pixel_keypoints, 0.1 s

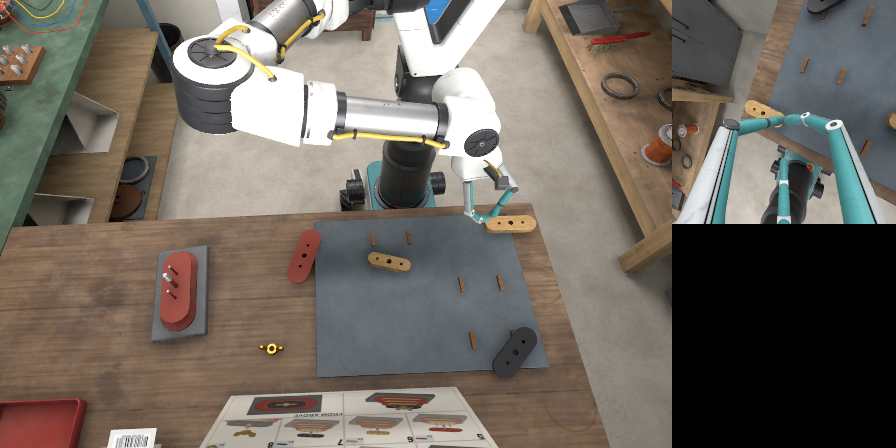R 308 -22 824, 41 56 72, -90 10 43, 47, tips 0 -6 200, 6 4 200, -66 38 200. Base. Camera 822, -3 -49 -87

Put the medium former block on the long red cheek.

R653435522685483511654485520t500500500i500500500m500500500 B500500500
